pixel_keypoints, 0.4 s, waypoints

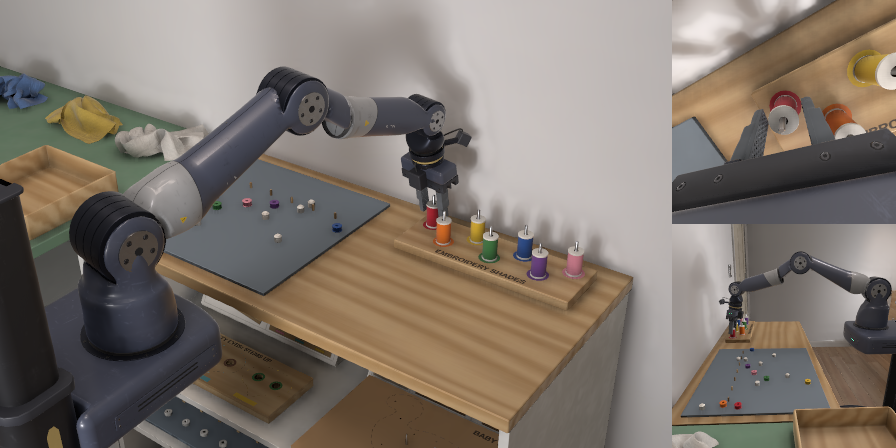R 200 -31 1920, 16 78 60, 68 36 -64, 41. Base. Camera 1009, -3 -86 -51

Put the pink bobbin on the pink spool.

R590391495 B500500500
